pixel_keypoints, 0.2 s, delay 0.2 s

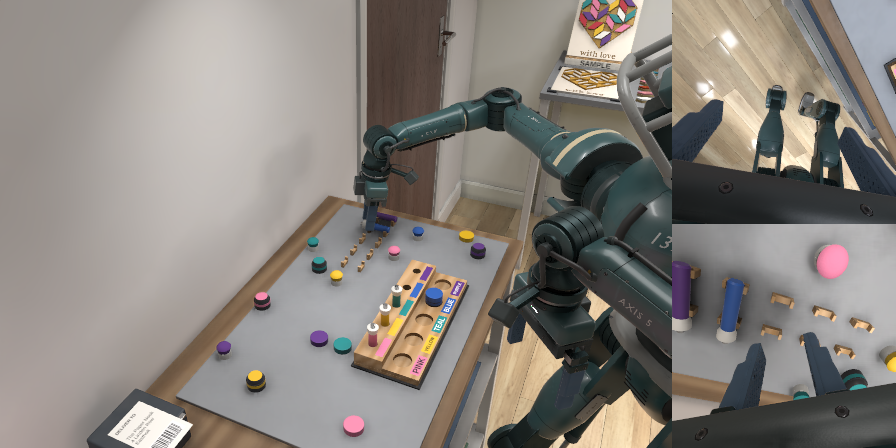R 79 -9 1491, -9 83 55, 9 56 -83, 38. L 270 188 826, 3 83 56, -28 -53 80, 110. Base. Camera 913, -3 -83 -56

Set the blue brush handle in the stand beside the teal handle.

R526419522530473521528492522 L715607500 B500500500
